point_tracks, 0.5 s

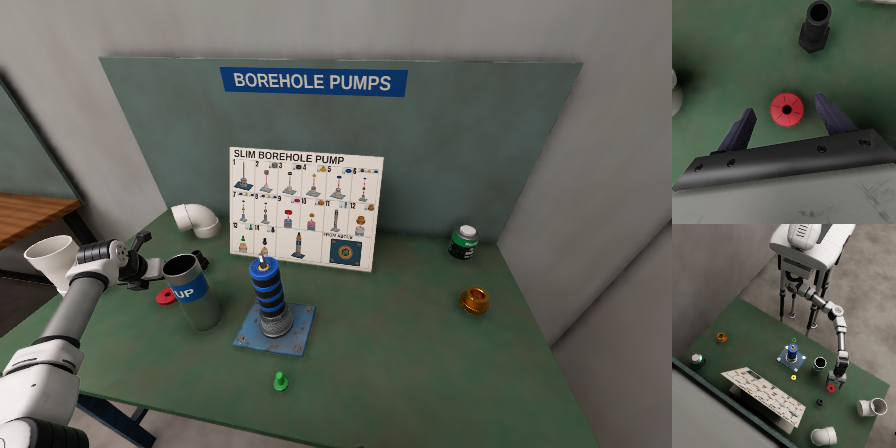R -509 161 740, -10 41 91, 98 -11 16, 83. Base. Head 5 36. Camera 647, 0 -81 -59
0: (133.2, 268.4, 0.631)
1: (139.2, 281.5, 0.731)
2: (177.9, 276.2, 0.748)
base: (0.000, 0.000, 0.000)
head: (0.088, 0.630)

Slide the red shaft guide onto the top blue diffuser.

0: (139.2, 279.8, 0.654)
1: (144.7, 290.3, 0.756)
2: (181.9, 285.8, 0.771)
